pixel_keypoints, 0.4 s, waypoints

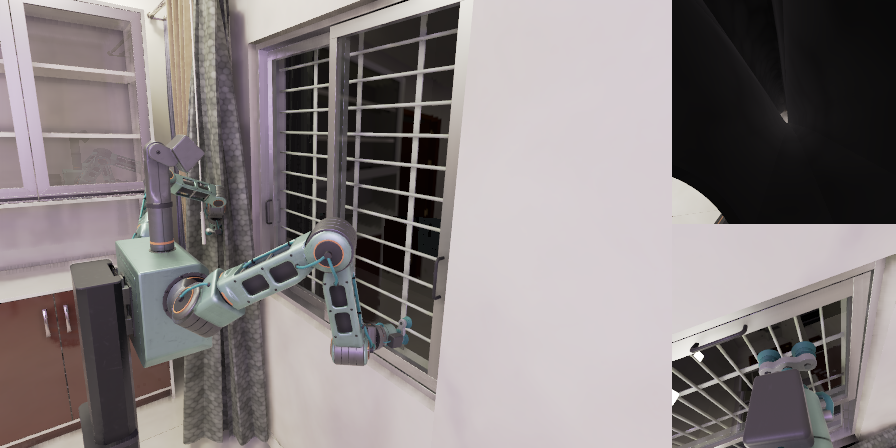R 194 296 1070, 79 4 61, -17 97 15, 40. L -600 48 1880, -30 63 71, 95 13 29, 40. Camera 1697, 2 -97 -23

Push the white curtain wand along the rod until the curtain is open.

R537666500570642500566672500 L375489500379514500366513499
